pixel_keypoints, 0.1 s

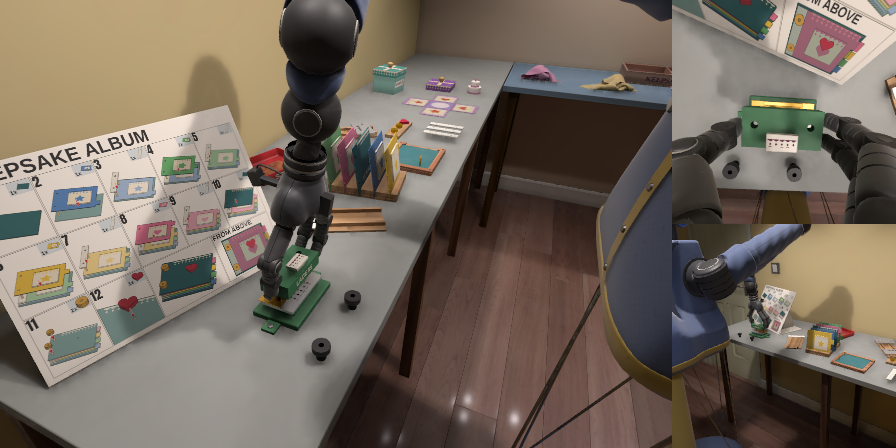R -72 65 697, -16 79 60, 42 -49 76, 99, tips 0 -63 176, 15 58 178, -15 58 178. Base. Camera 509, 1 -84 -54

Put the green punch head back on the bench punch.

R463471502439587511470534494t500511500i500493500m500492500 B500500500
